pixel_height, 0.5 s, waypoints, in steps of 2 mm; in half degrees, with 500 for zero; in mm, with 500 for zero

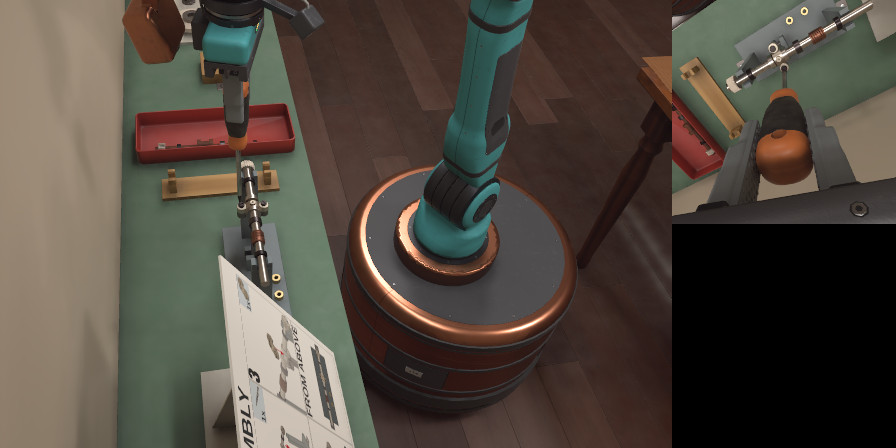R -80 503 627, 0 100 0, -9 0 -100, 31. Camera 1684, 6 75 66, 100 -8 0

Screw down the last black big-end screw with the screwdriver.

R237098591499361500469
